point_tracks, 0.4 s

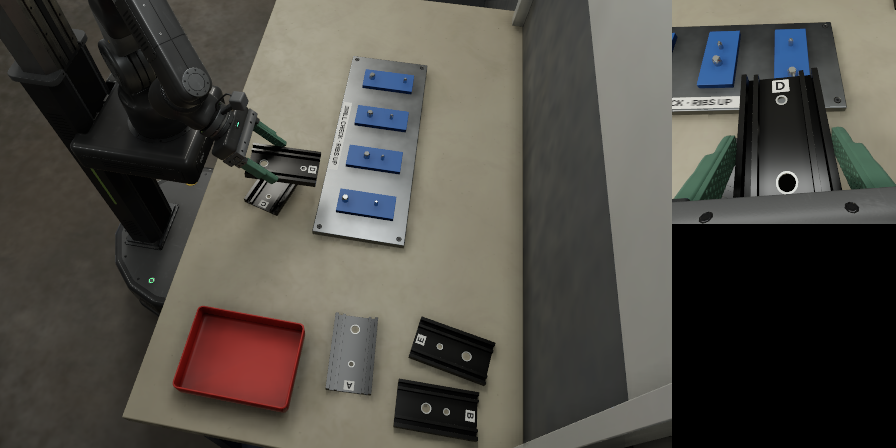R -121 -127 1017, 72 45 53, -13 84 -53, 80. Base. Camera 929, 0 -50 -87
0: (223.5, 125.7, 0.953)
1: (278.7, 140.0, 1.043)
2: (269.0, 178.8, 0.990)
base: (0.000, 0.000, 0.000)

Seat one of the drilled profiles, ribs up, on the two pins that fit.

0: (256.0, 94.3, 0.985)
1: (305.7, 112.6, 1.072)
2: (301.6, 141.3, 1.029)
